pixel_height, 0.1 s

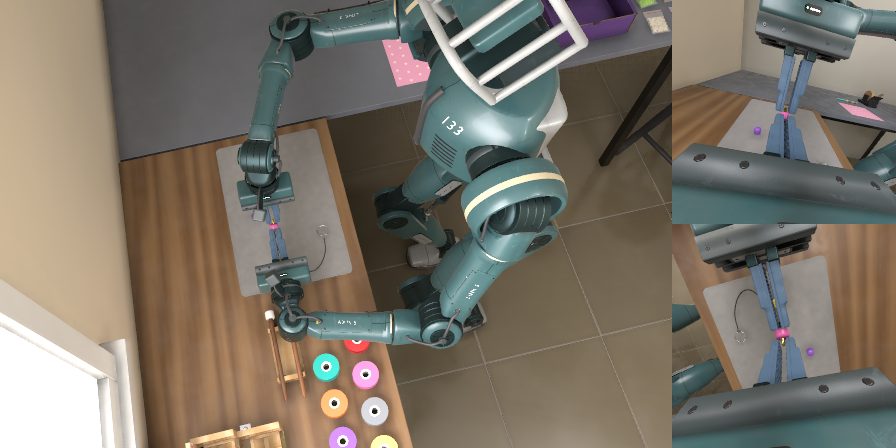R -193 1327 618, 2 99 -15, -98 -1 -21, 8. L -186 1342 581, -21 3 98, 98 0 21, 3. Base. Camera 1444, -4 91 41, 100 4 0

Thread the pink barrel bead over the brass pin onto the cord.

R271216117500500500492 L275234102500500500497
